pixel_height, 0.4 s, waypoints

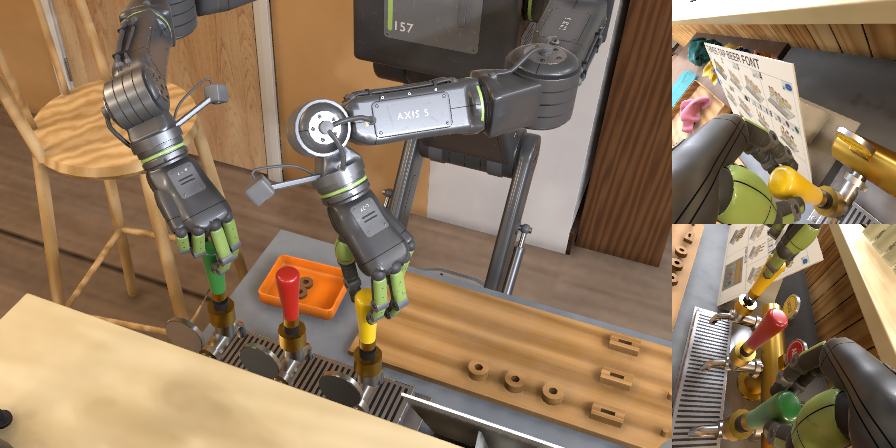R -174 733 802, 0 100 0, 64 0 -77, 21, tips 15 28 124, 24 64 125, 6 65 125, -10 43 56, -22 42 51. L 24 733 710, -1 100 0, -65 0 76, 21, tips 15 -28 124, 24 -64 126, 5 -64 125, -11 -43 56, -22 -42 51. Base. Camera 985, -1 65 76, 100 2 0

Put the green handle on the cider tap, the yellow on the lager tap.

R212253251500542500485t503529488i498485495m499485494r500499501l501499501 L367302252500542500485t503470488i497518494m500513495r500500500l500500500 B500500500
